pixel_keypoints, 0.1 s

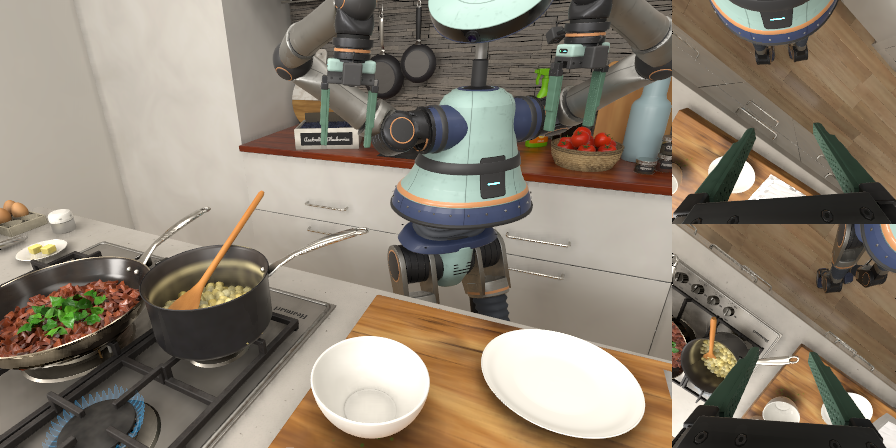R 18 -157 780, -6 92 40, 100 4 7, 68. L 445 -195 803, 5 91 41, 96 -16 25, 80. Camera 501, -5 -91 -41

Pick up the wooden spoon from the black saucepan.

R491291499460387503507396494 L743246500
